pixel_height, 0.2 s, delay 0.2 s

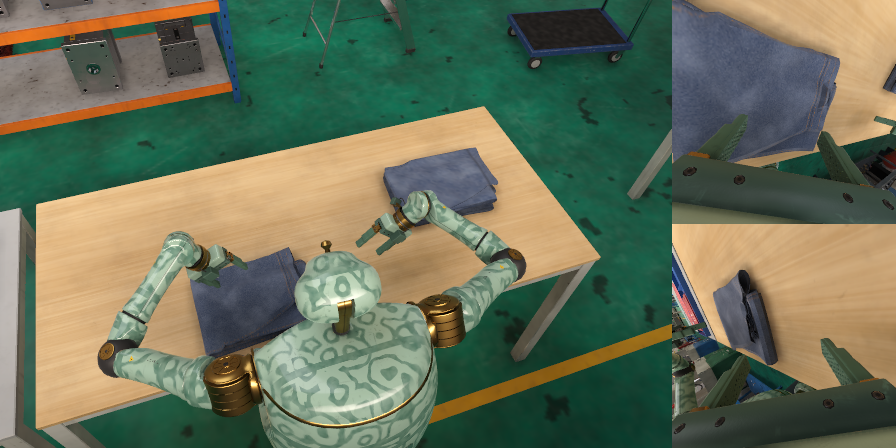R 133 1312 938, -68 70 -23, 66 72 23, 91. L -273 1292 820, 49 85 18, 81 -52 28, 90. Base. Camera 1437, 2 79 62, 100 -2 0

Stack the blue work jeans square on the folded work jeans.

R347253112498500508500 L206285133506501482500 B500500500
